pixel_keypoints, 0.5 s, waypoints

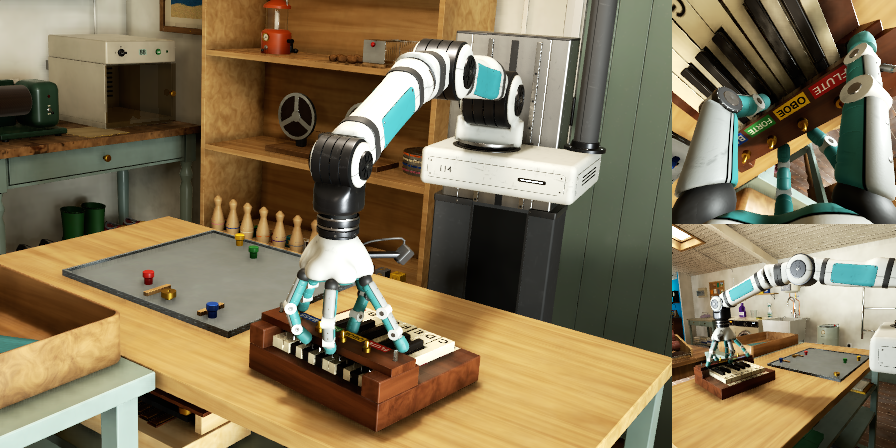R -4 157 1192, -4 96 27, -69 17 -70, 62, tips 0 -40 147, 99 -34 140, 24 31 147, -23 31 147, -98 -34 140. Base. Camera 1358, 5 -96 -26

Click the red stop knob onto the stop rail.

R501511492516620491478641494t500500500i503499498m500500500r500501500l496500497 B500500500
